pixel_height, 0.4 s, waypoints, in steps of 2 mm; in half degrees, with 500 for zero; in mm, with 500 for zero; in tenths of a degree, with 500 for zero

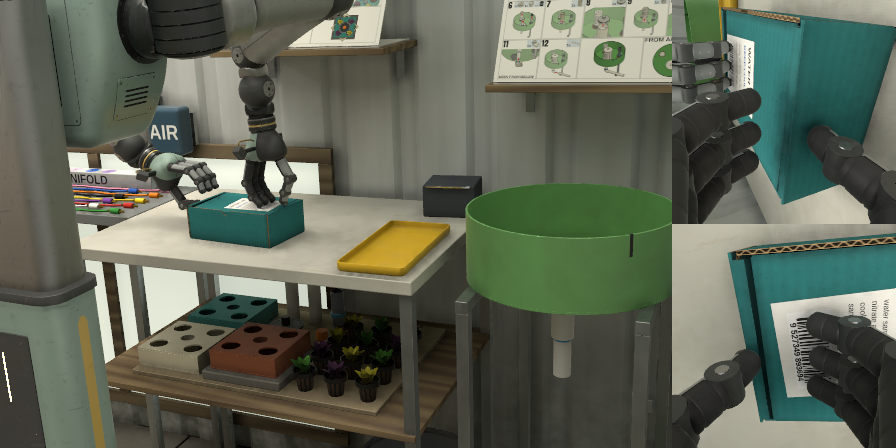R -161 457 1827, 8 100 -5, -85 9 51, 31, tips 0 -24 145, 23 23 147, 0 24 146, -23 22 146. L -330 467 1932, 78 43 -46, -38 90 22, 29, tips 0 24 145, 23 -23 147, 0 -23 147, -23 -24 147. Base. Camera 1371, -2 28 96, 100 6 0

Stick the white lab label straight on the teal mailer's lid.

R275196458499497500501t500500500i500501500m500500501r500509502 L202194452500500500501t500501500i500500500m500500500r500500500 B500500500
